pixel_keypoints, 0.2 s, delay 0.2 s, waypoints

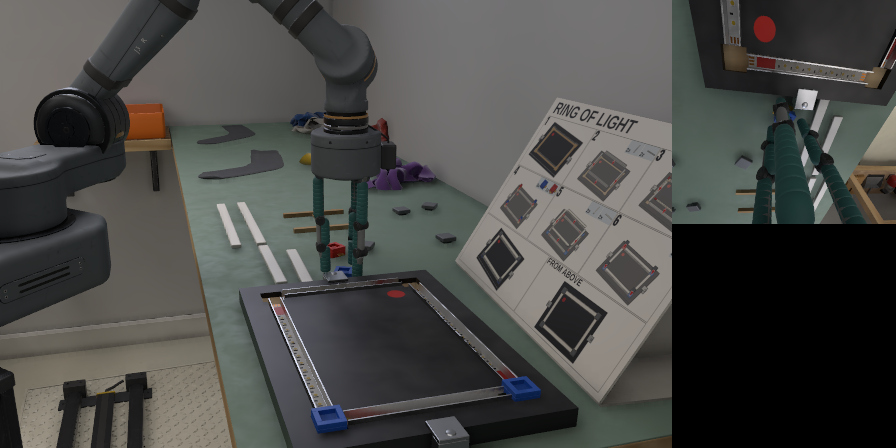R 14 57 992, 0 95 30, -42 28 -87, 44. Base. Camera 381, 0 -95 -30

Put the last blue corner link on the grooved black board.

R508446503516551502499571502 B500500500
